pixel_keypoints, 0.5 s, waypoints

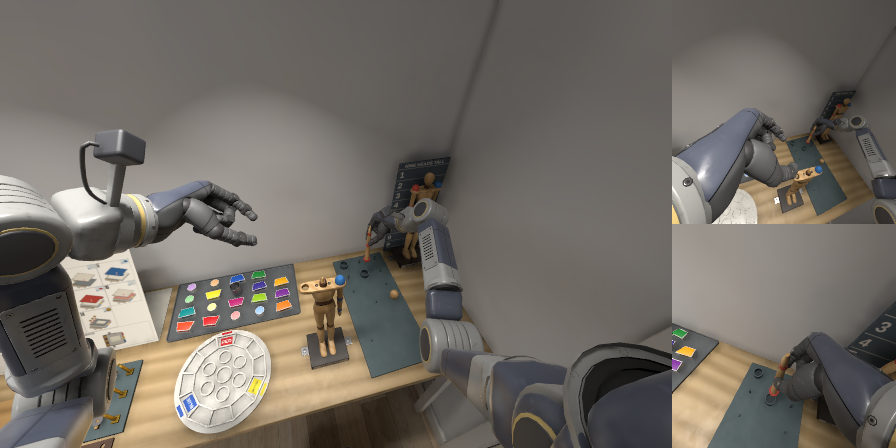R 108 50 832, -41 73 55, -24 -67 71, 1, tips 15 36 124, 16 59 126, 7 45 63, -10 42 56, -22 42 51. L -135 4 403, 69 41 60, 21 67 -71, 23, tips 15 -20 124, 15 -74 126, 6 -43 74, -10 -40 66, -22 -39 59. Base. Camera 1604, 0 -73 -69

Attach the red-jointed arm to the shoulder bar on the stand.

R553471481534516486533512478t501513496i502488496m500500501r500500500l501500500 L321424455408501460410472463t500501500i500501500m500500499r500500500l500500500 B500500500
